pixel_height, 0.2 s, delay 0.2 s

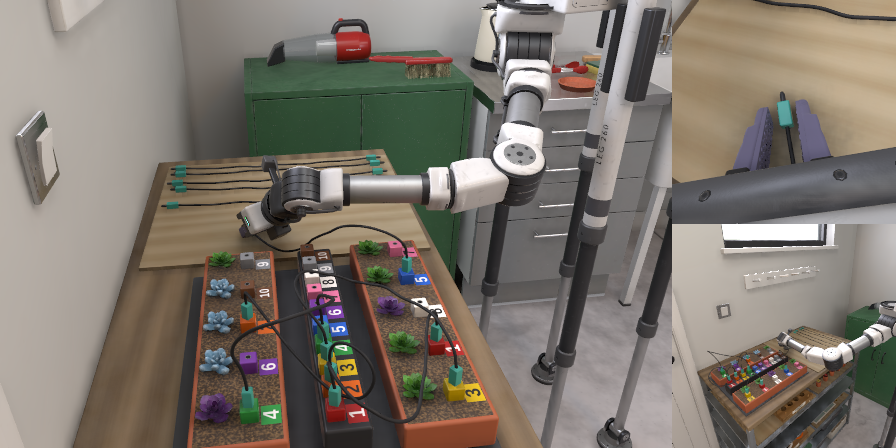R -171 585 1043, -49 65 58, 77 0 64, 24. Base. Camera 609, -1 48 87, 100 1 0

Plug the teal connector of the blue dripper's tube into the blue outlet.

R251227025500500500476 B500500500
